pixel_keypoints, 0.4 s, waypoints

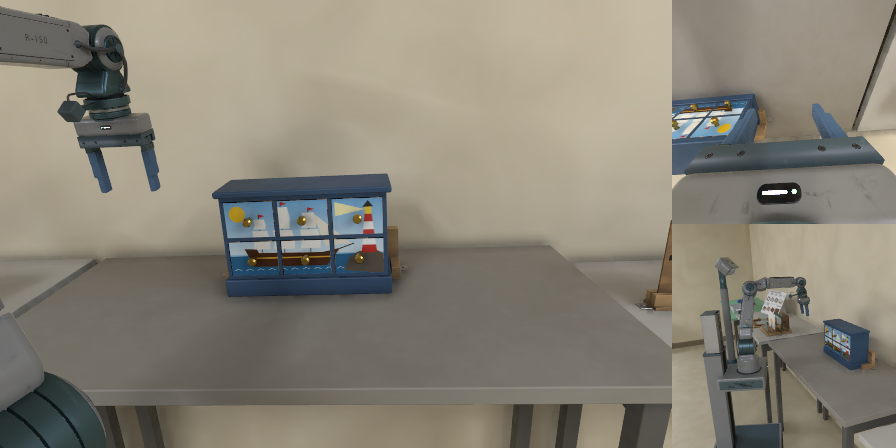R -369 -71 766, 6 91 42, -100 3 7, 80. Base. Camera 416, -5 -95 -30

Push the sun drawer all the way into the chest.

done
